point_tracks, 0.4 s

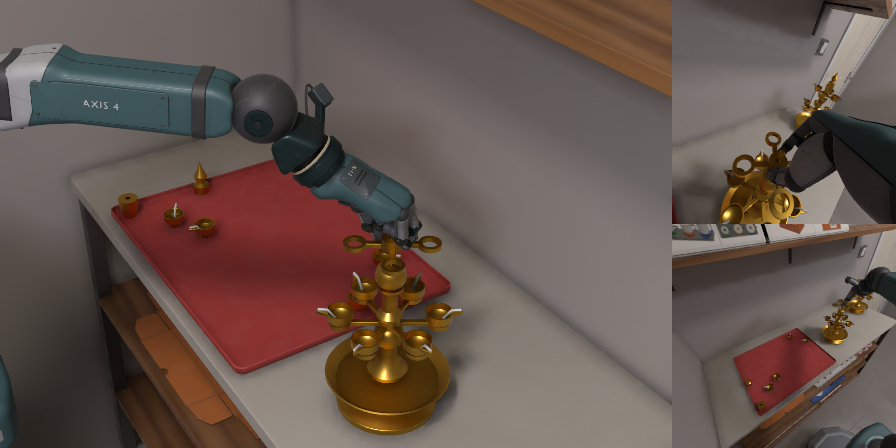R 68 16 1176, 22 58 78, 85 29 -45, 11, tips 15 28 124, 16 63 125, 7 45 63. Base. Camera 930, 0 -83 -55
0: (373.0, 174.8, 1.082)
1: (380.2, 232.3, 1.183)
2: (402.8, 239.9, 1.169)
3: (0.015, 0.028, 0.124)
4: (0.016, 0.063, 0.125)
5: (0.007, 0.045, 0.063)
base: (0.000, 0.000, 0.000)

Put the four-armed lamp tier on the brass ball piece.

0: (372.3, 195.1, 1.097)
1: (380.2, 250.4, 1.198)
2: (401.2, 257.7, 1.185)
3: (0.015, 0.027, 0.124)
4: (0.016, 0.064, 0.125)
